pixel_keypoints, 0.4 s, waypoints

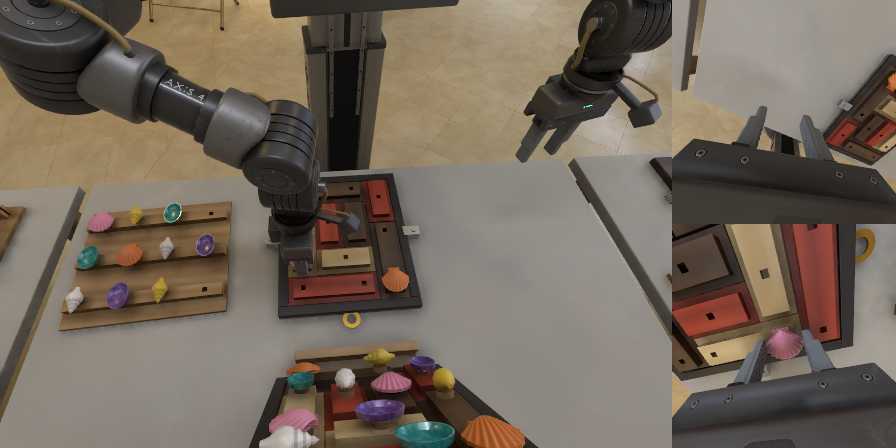R -64 59 636, -1 54 84, 6 84 -54, 49. L 342 -125 577, -1 54 84, -95 27 -18, 47. Camera 1393, 1 -54 -84

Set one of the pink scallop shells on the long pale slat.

R460495507465525503465571508 L743295500
